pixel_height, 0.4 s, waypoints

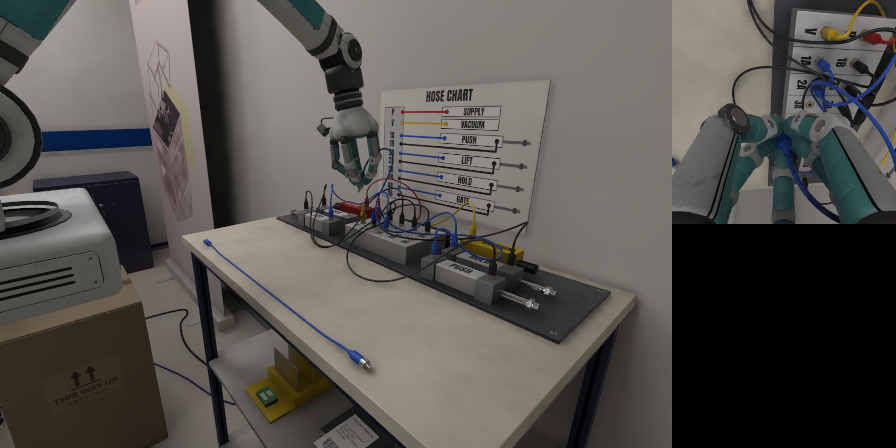R 56 141 767, 19 98 -4, 96 -19 -19, 7, tips 0 -14 144, 11 -3 146, 6 8 144, -7 8 144, -12 -3 146. Base. Camera 324, 0 30 95, 100 1 0

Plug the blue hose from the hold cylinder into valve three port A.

R401184171498504488506t500519487i468510472m482476476r518476476l532510473 B500500500
